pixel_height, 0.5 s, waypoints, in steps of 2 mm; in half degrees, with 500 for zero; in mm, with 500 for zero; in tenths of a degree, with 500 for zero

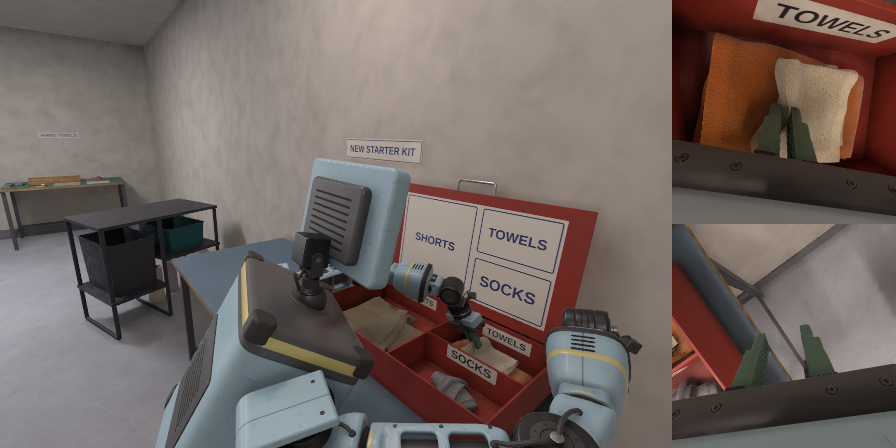R 552 547 588, 33 94 9, 28 -1 -96, 36. L 470 664 970, 45 89 -5, 43 -27 -86, 9. Base. Camera 1561, 0 26 97, 100 -1 0

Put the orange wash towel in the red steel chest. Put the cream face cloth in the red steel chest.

R592403507 L473344444502499501498 B500500500
